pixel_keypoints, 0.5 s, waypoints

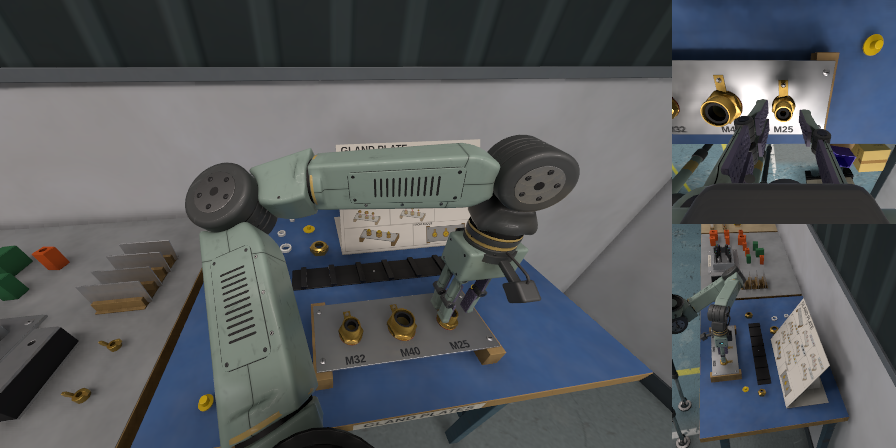R 211 141 396, 0 81 58, 99 -8 10, 38. Base. Camera 1323, 0 -81 -58

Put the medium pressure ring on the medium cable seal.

R526486739509557702535554699 B500500500
